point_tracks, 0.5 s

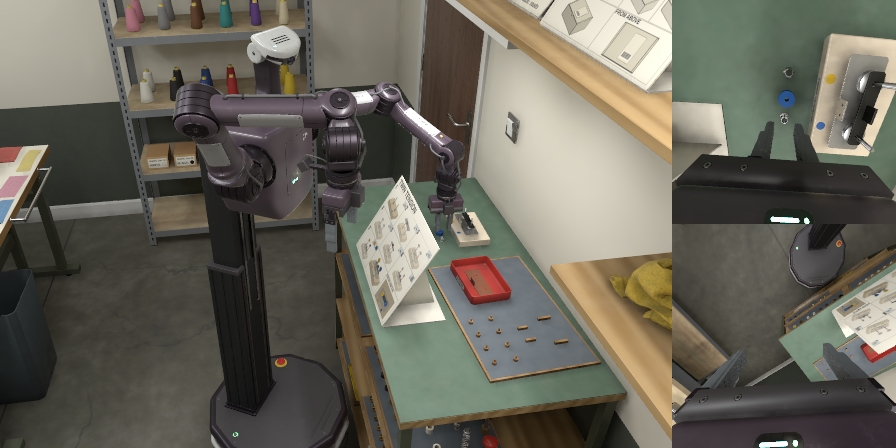R 14 16 1330, 1 84 55, 36 -51 78, 110. L 371 11 2134, 1 84 55, 99 -7 10, 28. Base. Camera 1238, -1 -84 -55
0: (341.2, 181.9, 1.264)
1: (330.1, 246.8, 1.279)
2: (351.6, 215.3, 1.380)
10: (445.2, 196.3, 2.069)
11: (448.8, 225.7, 2.136)
12: (435.3, 226.7, 2.132)
base: (0.000, 0.000, 0.000)

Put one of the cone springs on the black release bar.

0: (341.1, 181.8, 1.264)
1: (330.1, 246.7, 1.279)
2: (351.6, 215.2, 1.381)
10: (445.1, 200.3, 2.077)
11: (448.7, 229.4, 2.145)
12: (435.3, 230.4, 2.141)
